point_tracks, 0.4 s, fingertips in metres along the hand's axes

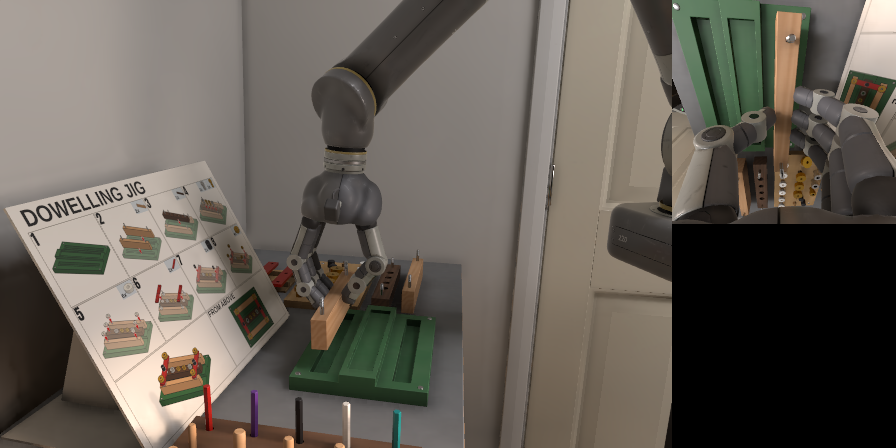R -1 94 836, -7 97 24, -98 -12 19, 17, tips 0 -21 175, 30 19 178, 0 19 178, -30 19 178. Base. Camera 1243, 2 -97 -23
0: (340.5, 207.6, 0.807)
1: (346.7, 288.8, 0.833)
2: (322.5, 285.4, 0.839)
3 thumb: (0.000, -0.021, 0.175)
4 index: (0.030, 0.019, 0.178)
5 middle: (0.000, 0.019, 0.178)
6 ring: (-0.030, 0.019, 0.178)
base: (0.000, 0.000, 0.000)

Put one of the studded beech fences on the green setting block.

0: (349.5, 226.0, 0.808)
1: (343.4, 304.6, 0.839)
2: (329.4, 301.3, 0.843)
3 thumb: (0.000, -0.003, 0.168)
4 index: (0.030, 0.010, 0.175)
5 middle: (0.000, 0.010, 0.175)
6 ring: (-0.030, 0.010, 0.175)
